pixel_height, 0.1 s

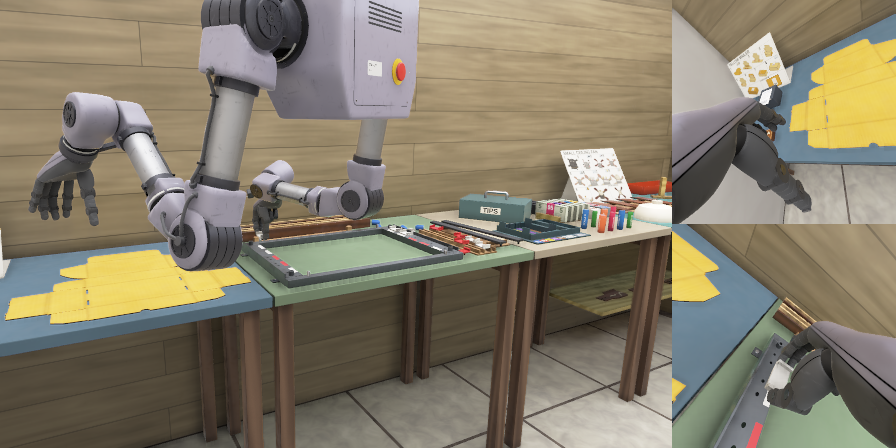R -228 374 1518, -2 100 3, -44 -4 90, 39, tips 16 19 124, 23 74 125, 5 73 125, -12 43 56, -28 40 51. L -510 206 967, 0 100 0, 84 0 -55, 96, tips 15 12 123, 26 -105 124, 5 -106 125, -16 -106 122, -40 -102 103. Base. Camera 462, 0 22 98, 100 0 0

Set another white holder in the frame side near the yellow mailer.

R262232088500500500485t505544482i498476493m500477492r500500500l500500500 L076215255500500500500t500500500 B498502504
